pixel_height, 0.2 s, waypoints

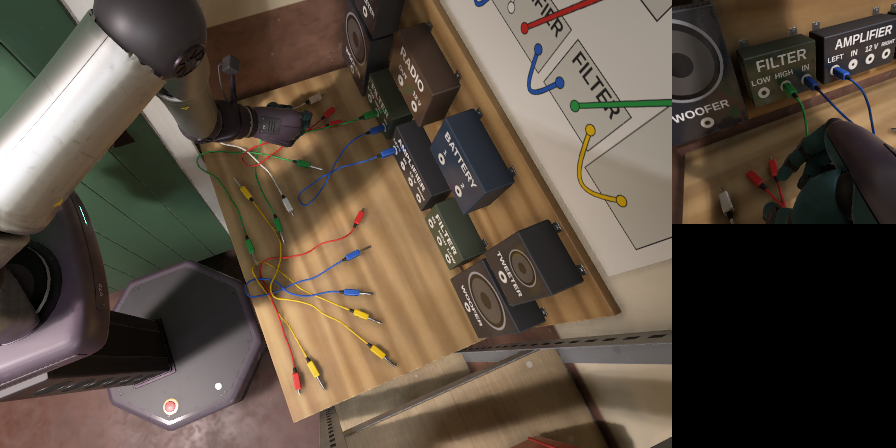R -54 800 511, 25 72 65, 95 -4 -32, 12, tips 15 28 124, 15 66 125, 6 44 74, -10 40 66, -21 39 59. Base. Camera 892, 4 95 30, 100 -4 0

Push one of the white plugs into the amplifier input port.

R298098069495516506500t500500500i499500501m500500500r500500500l500500499 B500500500
